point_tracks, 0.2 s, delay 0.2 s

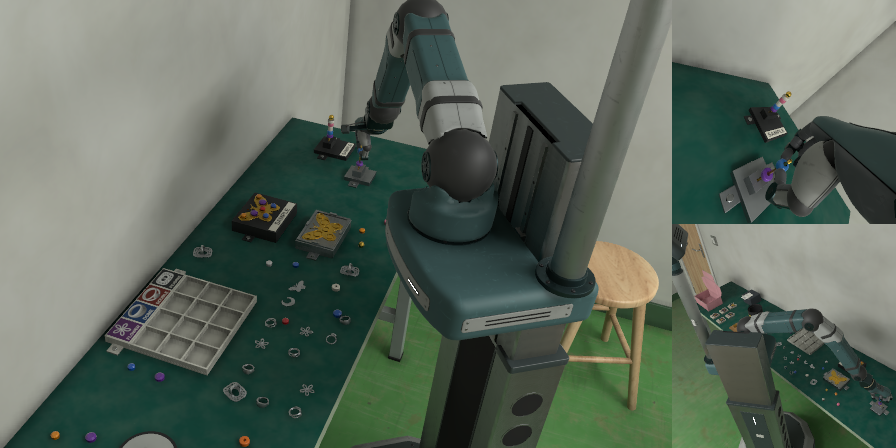R 66 -181 1932, -7 77 64, -13 -64 76, 6, tips 18 30 106, 19 58 108, 6 43 70. Base. Camera 1083, 6 -80 -60
0: (364.9, 112.9, 1.856)
1: (361.3, 155.8, 1.922)
2: (359.7, 150.1, 1.942)
3: (0.018, 0.030, 0.106)
4: (0.019, 0.058, 0.108)
5: (0.006, 0.043, 0.070)
base: (0.000, 0.000, 0.000)

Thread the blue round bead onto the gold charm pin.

0: (364.1, 122.0, 1.871)
1: (360.4, 164.2, 1.938)
2: (358.9, 158.6, 1.957)
4: (0.019, 0.057, 0.107)
5: (0.006, 0.043, 0.071)
base: (0.000, 0.000, -0.001)
